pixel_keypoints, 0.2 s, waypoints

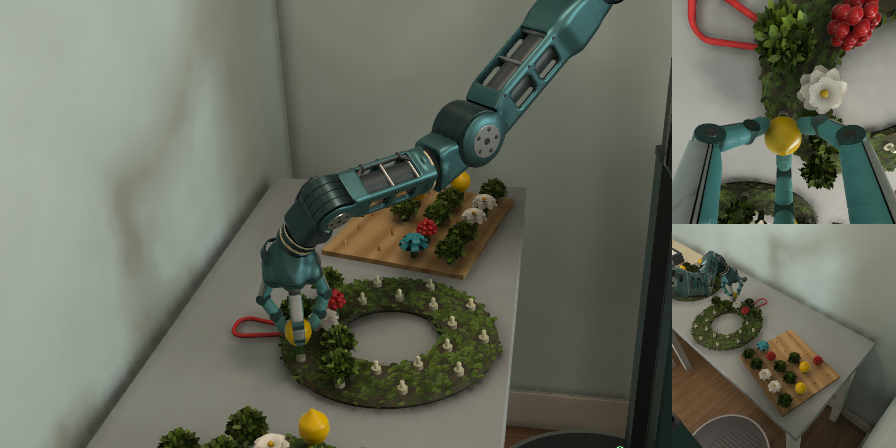R -60 165 1381, 7 89 45, 91 13 -40, 35, tips 0 -27 151, 21 12 152, -23 13 151. Base. Camera 1695, -7 -89 -45

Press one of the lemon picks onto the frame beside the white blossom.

R455555500451649498473656502t500520491i475485485m524486487 B500500500
